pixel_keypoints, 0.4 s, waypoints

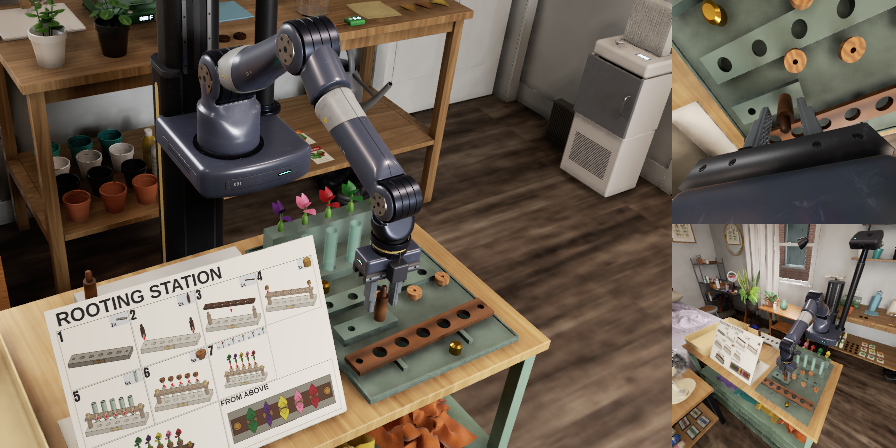R 82 141 1466, -8 82 57, 88 -20 42, 38. Base. Camera 1019, 8 -81 -58

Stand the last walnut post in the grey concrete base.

R552535500539615506548611495
